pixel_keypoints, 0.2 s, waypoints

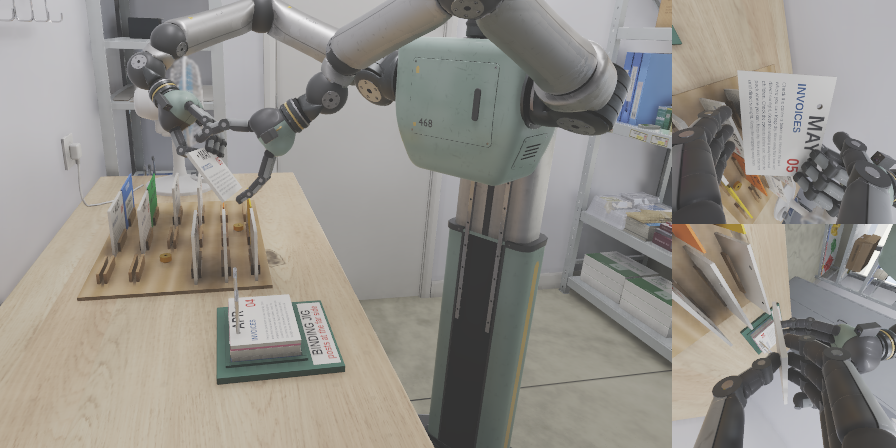R -250 -145 1046, 62 75 -25, 74 -66 -13, 2, tips 0 -11 145, 23 8 147, 0 8 146, -23 8 147. L -208 -109 995, -82 55 15, -57 -81 -16, 116, tips 0 67 145, 23 -66 147, 0 -66 147, -23 -66 147. Base. Camera 485, 3 -94 -34

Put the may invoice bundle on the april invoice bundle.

R340327500370394499375386500t500510496i500493497m500496499r500492496 L433365503361377503403461503t500498500i500504500m500504500r500504500 B500500500
